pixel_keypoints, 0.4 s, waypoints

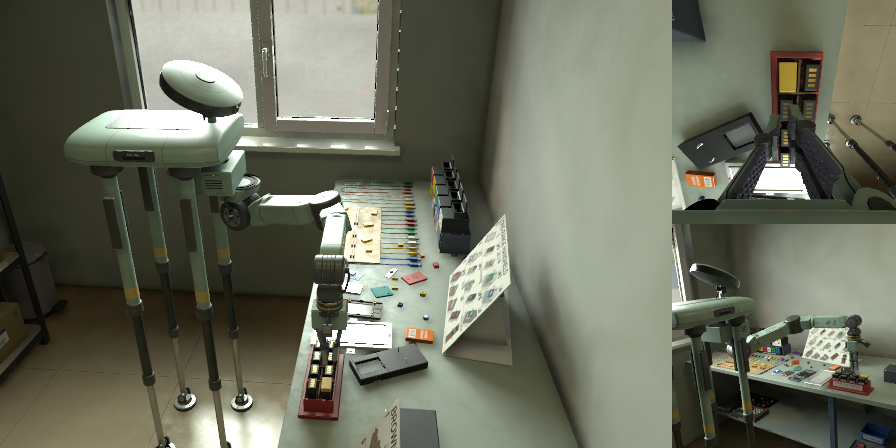R -14 324 1361, 0 89 45, -100 -3 7, 9. Base. Camera 1809, 0 -89 -46

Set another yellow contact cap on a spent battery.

R504588596514643593494642593 B500500500
